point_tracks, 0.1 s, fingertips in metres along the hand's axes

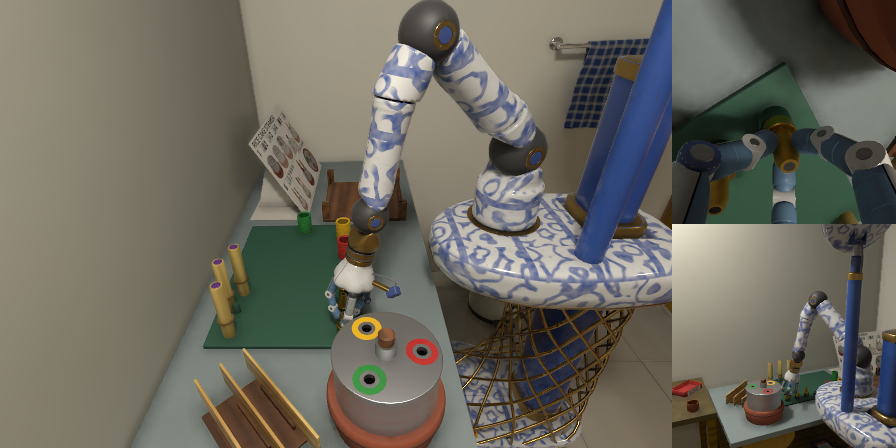R 19 205 846, -19 89 42, -86 6 -51, 14, tips 0 -14 146, 13 7 146, -14 8 146. Camera 692, -5 -84 -54
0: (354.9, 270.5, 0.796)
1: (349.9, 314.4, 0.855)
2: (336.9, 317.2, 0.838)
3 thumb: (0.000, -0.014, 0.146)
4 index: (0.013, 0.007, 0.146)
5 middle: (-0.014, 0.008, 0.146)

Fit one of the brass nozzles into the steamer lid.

0: (354.7, 268.3, 0.794)
1: (346.7, 313.2, 0.849)
2: (339.0, 314.7, 0.839)
3 thumb: (0.000, -0.002, 0.140)
4 index: (-0.003, -0.002, 0.136)
5 middle: (0.003, -0.002, 0.137)
